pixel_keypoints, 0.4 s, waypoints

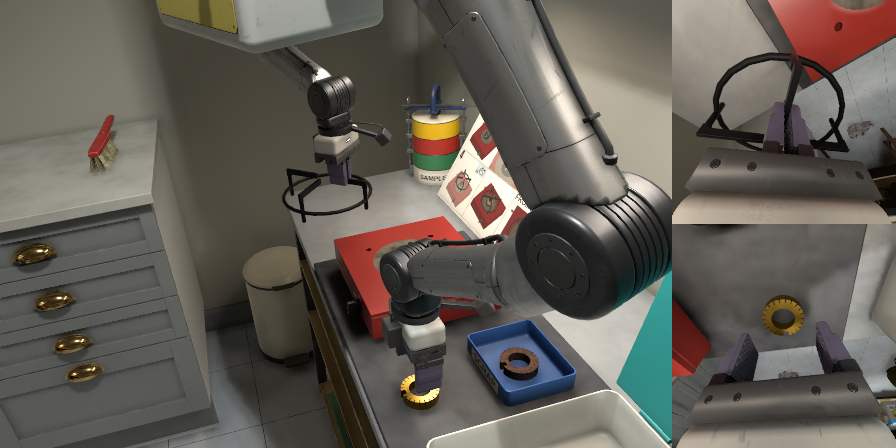R 124 212 866, 10 86 50, 25 46 -85, 73. L 9 -97 1191, 10 87 49, -51 47 -72, 6. Base. Camera 1460, -10 -87 -49

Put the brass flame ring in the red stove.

R580655536572713531594775533 L498347499501431501505426498 B500500500
